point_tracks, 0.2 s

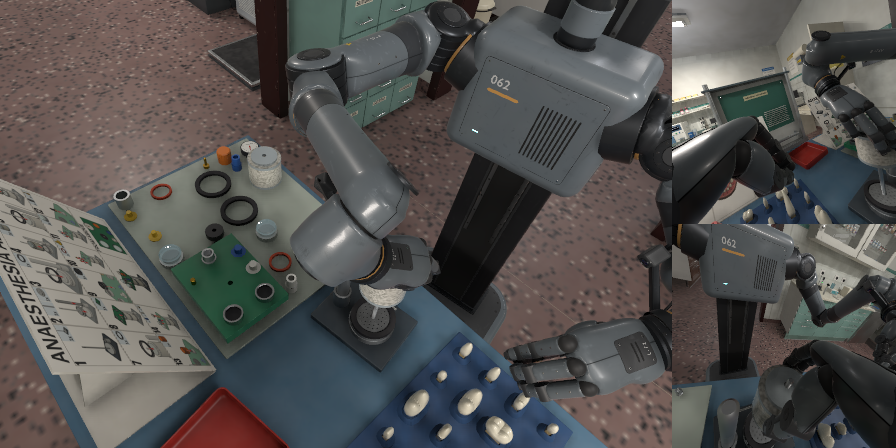R 78 68 637, -11 36 93, 99 -6 14, 65, tips 17 6 124, 27 87 125, 6 87 125, -14 42 56. L 223 164 519, -61 37 70, 74 -5 67, 0, tips 16 -38 123, 24 -49 124, 6 -50 124, -13 -51 121. Base. Camera 723, 7 -63 -77
0: (408.6, 242.5, 0.526)
1: (359.1, 270.4, 0.631)
2: (414.3, 266.3, 0.643)
3: (0.017, 0.006, 0.124)
4: (0.027, 0.087, 0.125)
5: (0.006, 0.087, 0.125)
6: (-0.014, 0.042, 0.056)
10: (626.1, 339.9, 0.435)
11: (522.4, 355.6, 0.525)
12: (515.0, 359.9, 0.512)
13: (0.016, -0.038, 0.123)
14: (0.024, -0.049, 0.124)
15: (0.006, -0.050, 0.124)
16: (-0.013, -0.051, 0.121)
base: (0.000, 0.000, 0.000)

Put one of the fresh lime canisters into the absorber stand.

0: (403.5, 260.1, 0.558)
1: (361.0, 283.3, 0.664)
2: (404.5, 279.5, 0.675)
3: (0.020, 0.034, 0.121)
4: (0.026, 0.072, 0.124)
5: (0.006, 0.074, 0.123)
6: (-0.013, 0.042, 0.056)
10: (626.2, 338.8, 0.435)
11: (522.5, 354.8, 0.526)
12: (515.1, 359.0, 0.512)
13: (0.016, -0.041, 0.122)
14: (0.024, -0.051, 0.124)
15: (0.006, -0.050, 0.123)
16: (-0.013, -0.052, 0.121)
